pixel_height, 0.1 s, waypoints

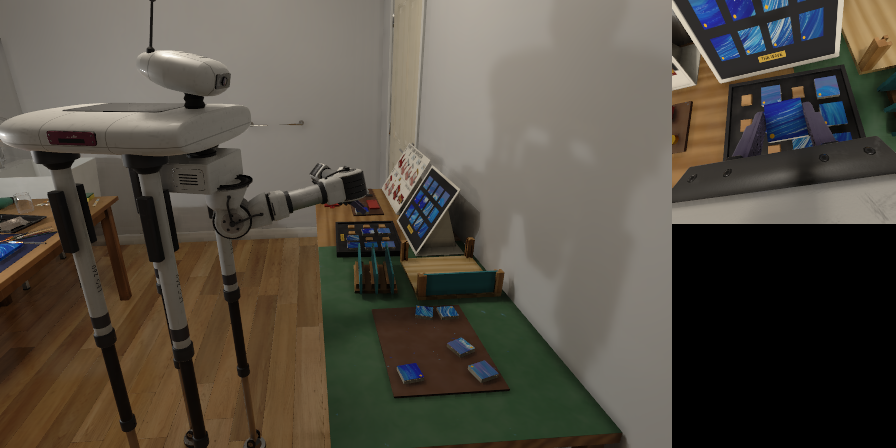R 95 575 1567, 73 68 7, 9 0 -100, 49. Base. Camera 725, -1 38 93, 100 2 0

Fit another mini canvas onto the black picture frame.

R354211109500497499490 B501500500
